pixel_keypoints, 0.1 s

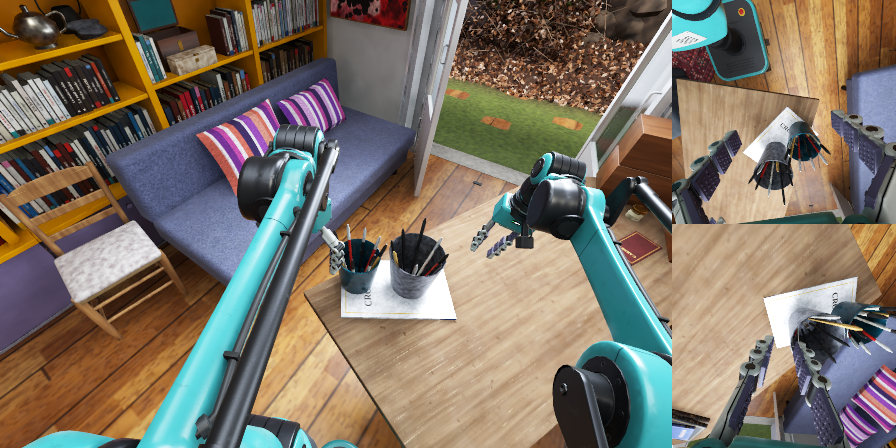R 365 58 769, -12 57 81, -89 -42 16, 30. L -54 66 650, 0 70 72, -81 -43 41, 116. Camera 1701, 0 -69 -72

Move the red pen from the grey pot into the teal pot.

R661499593641537592624526583 L469484500
